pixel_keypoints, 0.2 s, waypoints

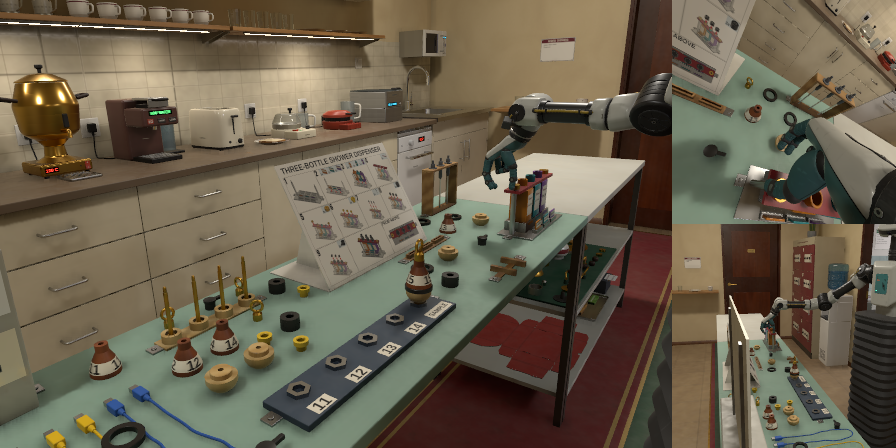R 459 -110 1378, 12 98 18, -61 -7 79, 46, tips 19 12 125, 24 73 125, 7 73 125, -10 41 66, -21 39 60. Base. Camera 459, -3 -96 -29

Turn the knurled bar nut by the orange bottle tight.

R659374516670438519653437513t498510499i500500500m500500500l499500500 B500500500
